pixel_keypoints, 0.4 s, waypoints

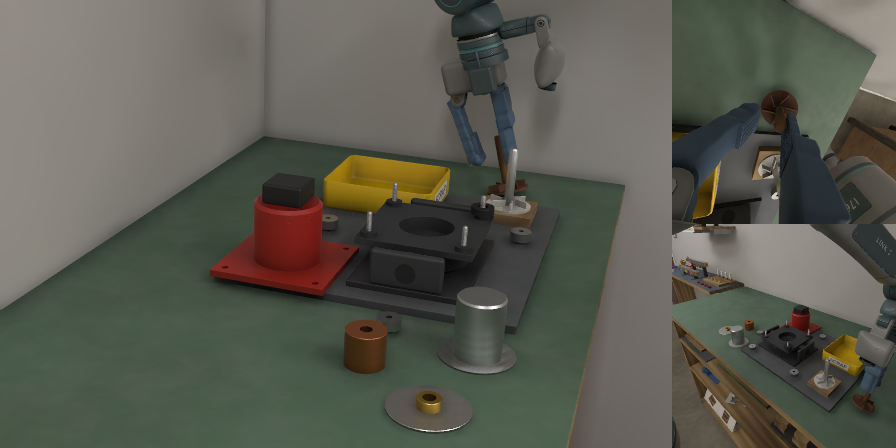R 244 -101 1466, 26 93 25, 91 -15 -38, 31. Camera 488, 4 -93 -36

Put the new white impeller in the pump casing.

R643224491644351491678342491
